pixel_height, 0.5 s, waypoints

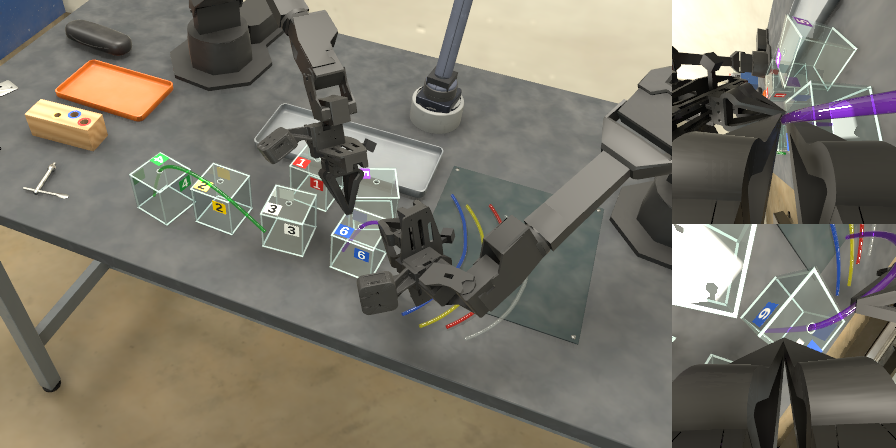R 40 734 718, 18 88 -43, 36 -47 -81, 0. L 93 720 667, -48 30 82, 21 95 -23, 4. Camera 826, 2 73 68, 100 -3 0

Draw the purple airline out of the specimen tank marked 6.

R345207091500500500500 L382228103499499493497
